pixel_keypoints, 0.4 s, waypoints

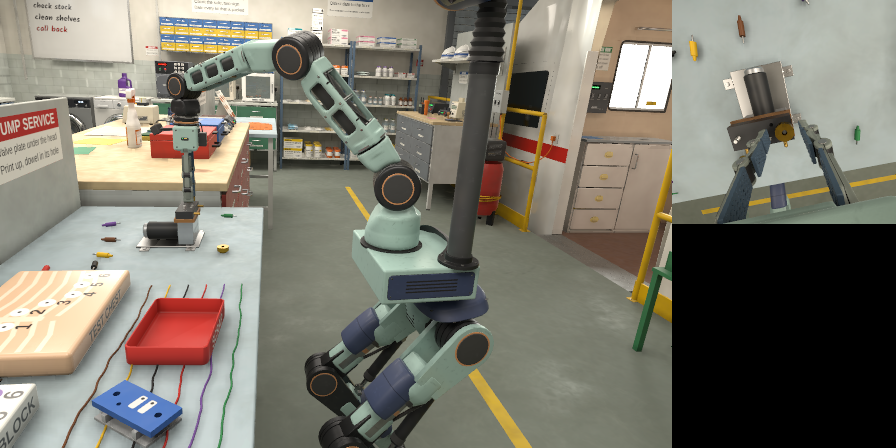R -405 -89 1284, -6 95 32, -19 -32 93, 50. Base. Camera 455, 5 -95 -31

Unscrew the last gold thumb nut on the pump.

R352386500353452513354448488 B500500500
